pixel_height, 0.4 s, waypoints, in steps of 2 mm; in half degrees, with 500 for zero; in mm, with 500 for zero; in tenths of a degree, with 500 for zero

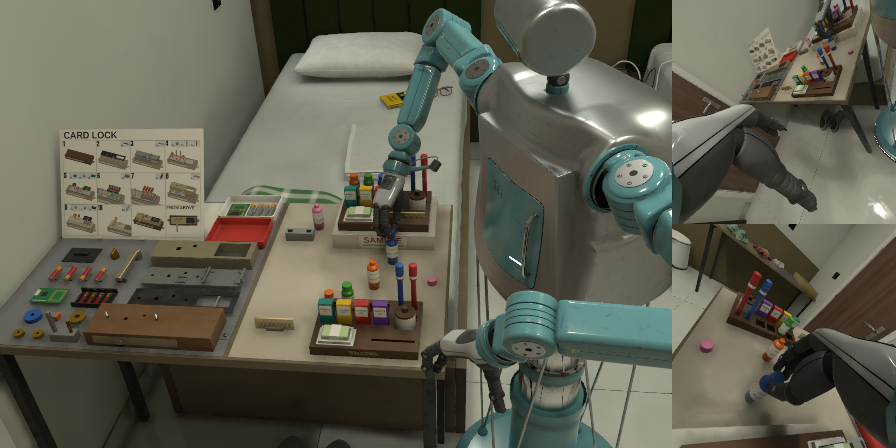R 44 963 1393, -1 99 -17, -59 -14 -79, 15, tips 15 30 125, 24 62 125, 6 60 126. L 125 810 743, 0 100 0, 72 0 -69, 96, tips 15 12 123, 21 -106 124, 4 -106 125. Base. Camera 1854, -5 55 83, 100 9 0

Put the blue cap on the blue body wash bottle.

R389231445509500499485t501505499i500497500m500497499 L465385523
